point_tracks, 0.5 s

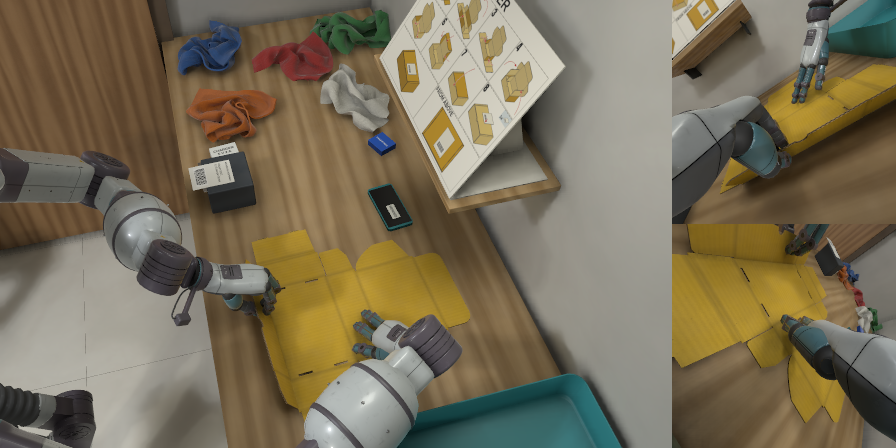R 141 286 1355, 30 56 77, -61 -51 61, 37, tips 72 128 92, 37 179 116, 5 192 123. L -157 177 1389, 21 56 80, -93 37 -2, 0, tips 21 -48 152, 27 -66 154, 6 -67 154. Base. Camera 1239, 0 -63 -78
0: (389.5, 337.4, 1.262)
1: (413.1, 371.3, 1.338)
2: (394.3, 353.4, 1.372)
3: (0.072, 0.128, 0.092)
4: (0.037, 0.179, 0.116)
5: (0.005, 0.192, 0.123)
10: (242.0, 279.1, 1.293)
11: (256.0, 309.1, 1.389)
12: (264.8, 305.5, 1.389)
13: (0.021, -0.048, 0.152)
14: (0.027, -0.066, 0.154)
15: (0.006, -0.067, 0.154)
base: (0.000, 0.000, 0.000)

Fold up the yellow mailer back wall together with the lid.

0: (387.8, 338.2, 1.272)
1: (410.4, 371.0, 1.348)
2: (396.6, 358.4, 1.375)
4: (0.039, 0.176, 0.121)
5: (0.008, 0.187, 0.129)
10: (283.2, 242.9, 1.245)
11: (274.6, 281.6, 1.331)
12: (284.1, 279.6, 1.338)
13: (0.025, -0.076, 0.139)
14: (0.029, -0.047, 0.145)
15: (0.007, -0.056, 0.149)
